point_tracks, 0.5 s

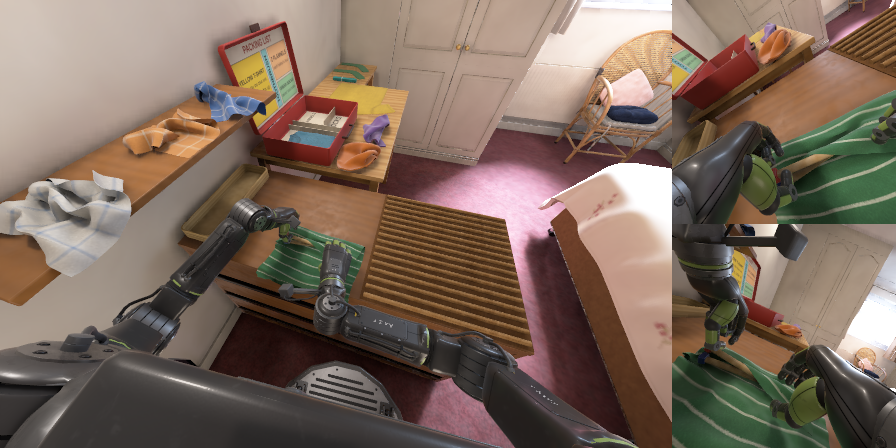R -28 97 672, -14 7 99, 26 -96 10, 30, tips 15 24 124, 21 69 126, 4 69 125, -13 69 121, -28 72 109. L -139 33 730, 12 66 74, -26 74 -62, 11, tips 17 -29 107, 18 -65 108, 6 -43 74, -10 -40 66, -22 -39 60. Base. Head 12 50. Camera 1313, 0 -64 -77
0: (330.5, 258.8, 0.553)
1: (323.6, 263.4, 0.669)
2: (327.9, 247.2, 0.674)
3: (0.015, 0.024, 0.124)
4: (0.021, 0.069, 0.126)
5: (0.004, 0.069, 0.125)
6: (-0.013, 0.069, 0.121)
7: (-0.028, 0.072, 0.109)
10: (281.5, 206.8, 0.640)
11: (290.7, 236.7, 0.720)
12: (294.2, 229.5, 0.739)
13: (0.017, -0.029, 0.107)
14: (0.018, -0.065, 0.108)
15: (0.006, -0.043, 0.074)
16: (-0.010, -0.040, 0.066)
17: (-0.022, -0.039, 0.060)
base: (0.000, 0.000, 0.000)
head: (0.208, 0.872)

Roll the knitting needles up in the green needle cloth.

0: (330.6, 258.8, 0.553)
1: (323.6, 263.4, 0.669)
2: (328.0, 247.1, 0.674)
5: (0.004, 0.068, 0.125)
10: (284.6, 208.5, 0.651)
11: (292.0, 237.2, 0.733)
12: (295.7, 231.0, 0.749)
13: (0.017, -0.030, 0.107)
14: (0.018, -0.063, 0.108)
15: (0.006, -0.043, 0.075)
16: (-0.011, -0.040, 0.066)
17: (-0.021, -0.039, 0.059)
head: (0.206, 0.872)
